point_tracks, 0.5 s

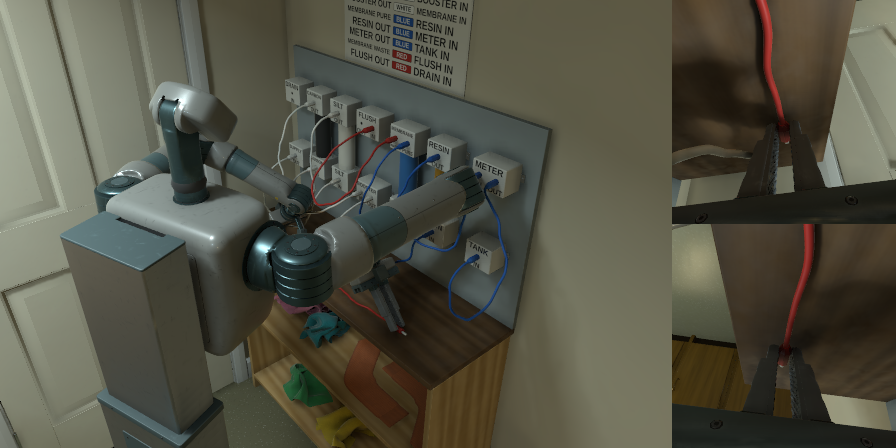R 158 263 1518, 42 91 -4, 78 -34 52, 14. L -204 31 1914, -38 40 83, -79 33 -52, 14. Base. Camera 1042, -2 -85 -52
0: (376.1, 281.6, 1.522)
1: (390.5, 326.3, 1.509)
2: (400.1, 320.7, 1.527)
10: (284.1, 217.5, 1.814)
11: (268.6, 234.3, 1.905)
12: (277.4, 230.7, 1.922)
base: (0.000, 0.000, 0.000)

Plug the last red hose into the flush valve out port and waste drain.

0: (348.9, 270.1, 1.445)
1: (371.1, 312.5, 1.451)
2: (375.8, 308.0, 1.464)
10: (256.3, 204.8, 1.727)
11: (246.3, 218.9, 1.831)
12: (252.4, 217.7, 1.838)
